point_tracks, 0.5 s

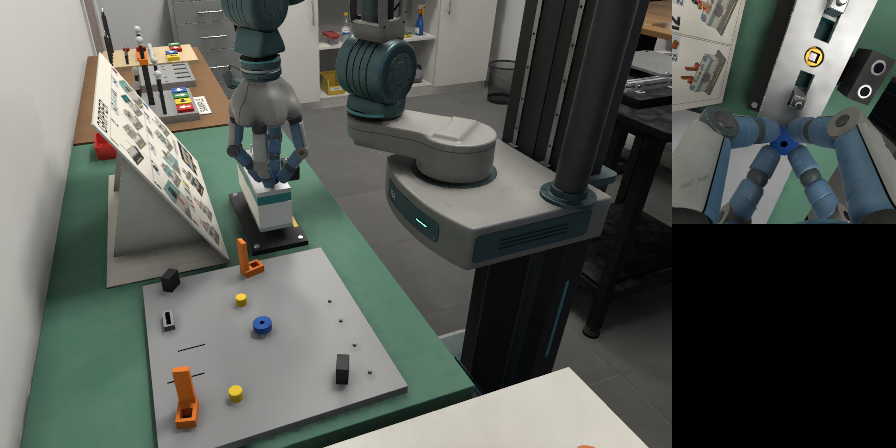R -106 -84 851, 2 85 53, 100 3 -8, 18, tips 0 -19 156, 19 0 157, 0 19 157, -19 0 157. Base. Camera 1359, -1 -85 -53
0: (263.2, 100.9, 0.787)
1: (258.7, 171.8, 0.853)
2: (281.6, 172.2, 0.849)
3: (0.000, -0.019, 0.156)
4: (0.019, 0.000, 0.157)
5: (0.000, 0.019, 0.157)
6: (-0.019, 0.000, 0.157)
base: (0.000, 0.000, 0.000)

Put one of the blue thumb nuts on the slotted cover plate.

0: (263.2, 103.7, 0.789)
1: (263.0, 174.3, 0.854)
2: (277.1, 174.5, 0.852)
3: (0.000, -0.008, 0.151)
4: (-0.001, -0.002, 0.145)
5: (0.000, -0.003, 0.145)
6: (0.003, -0.002, 0.145)
